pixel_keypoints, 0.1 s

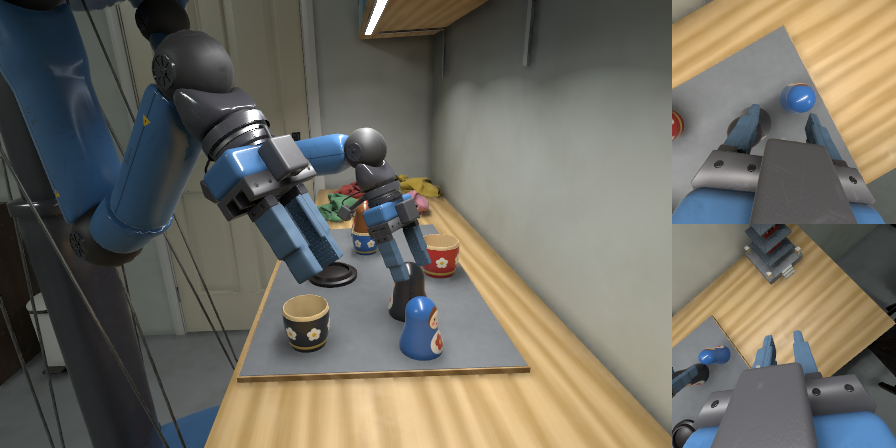R -20 35 382, 54 84 -4, -52 30 -80, 28. L 134 76 699, 37 93 3, -65 28 -70, 67. Base. Camera 449, -6 -95 -32

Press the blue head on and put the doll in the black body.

R414399500 L555481459567594456593565459 B500500500
